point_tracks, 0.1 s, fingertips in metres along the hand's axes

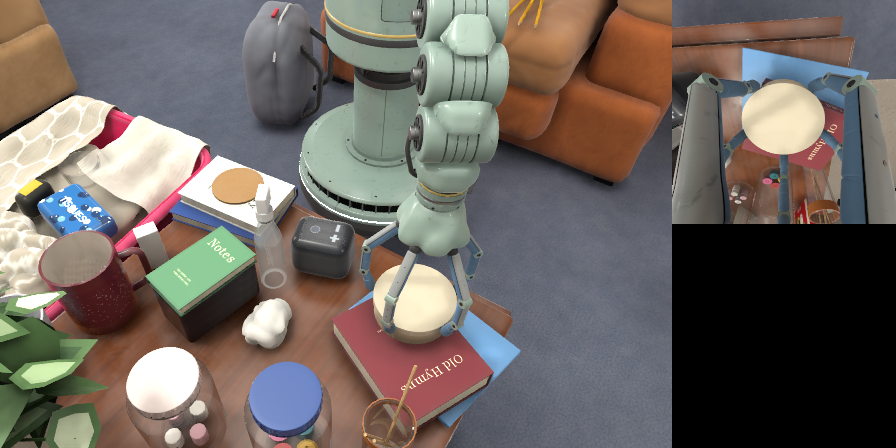R 116 107 784, -5 72 70, -2 70 -72, 117, tips 0 -66 192, 62 -20 191, 38 52 192, -38 52 191, -62 -20 191. Camera 734, 0 -67 -74
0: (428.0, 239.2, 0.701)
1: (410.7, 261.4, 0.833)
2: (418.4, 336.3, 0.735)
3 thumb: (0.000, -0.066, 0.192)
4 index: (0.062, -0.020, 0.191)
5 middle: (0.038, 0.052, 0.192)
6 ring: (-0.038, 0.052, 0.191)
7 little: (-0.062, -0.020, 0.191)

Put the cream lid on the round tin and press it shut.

0: (428.9, 239.7, 0.701)
1: (411.3, 265.3, 0.829)
2: (418.3, 332.2, 0.741)
3 thumb: (0.000, -0.062, 0.192)
4 index: (0.055, -0.017, 0.191)
5 middle: (0.032, 0.046, 0.192)
6 ring: (-0.032, 0.045, 0.191)
7 little: (-0.053, -0.016, 0.191)
